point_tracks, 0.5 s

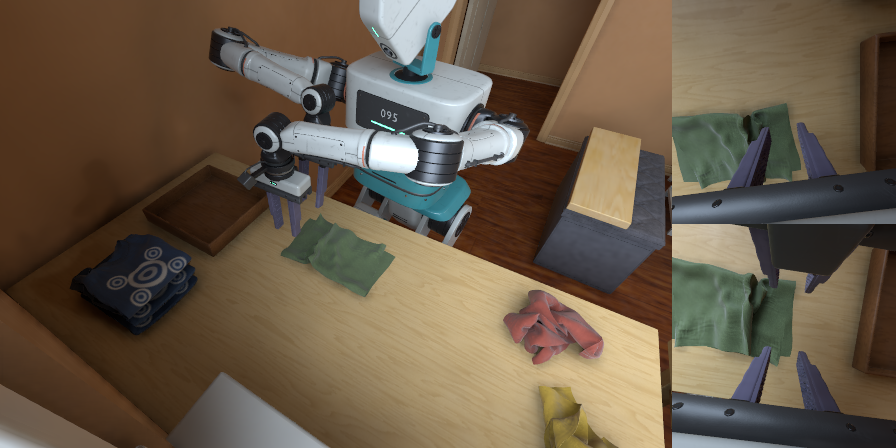R -65 -66 914, -10 82 57, -86 -36 36, 40. L -119 6 844, 0 70 71, -86 -36 35, 40. Base. Camera 690, 0 -70 -71
0: (313.3, 156.2, 0.846)
1: (319.9, 201.9, 0.903)
2: (301.0, 194.5, 0.924)
10: (280.9, 187.5, 0.759)
11: (276.6, 221.1, 0.855)
12: (296.5, 230.0, 0.833)
base: (0.000, 0.000, 0.000)

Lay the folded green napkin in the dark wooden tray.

0: (314.8, 166.4, 0.853)
1: (322.5, 210.4, 0.914)
2: (302.9, 202.5, 0.936)
10: (280.5, 198.2, 0.768)
11: (276.2, 230.2, 0.864)
12: (296.0, 239.2, 0.843)
